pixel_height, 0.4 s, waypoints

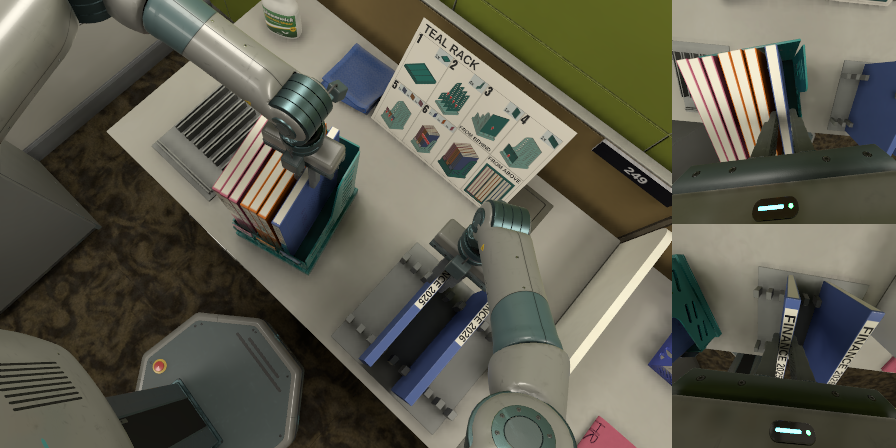R 209 932 137, -18 97 -19, 73 0 -68, 18. L -55 813 319, -2 100 1, 87 2 -50, 22. Camera 1139, 0 96 27, 100 0 0

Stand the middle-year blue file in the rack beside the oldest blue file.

R447278341523500479482 L311144447490490504500
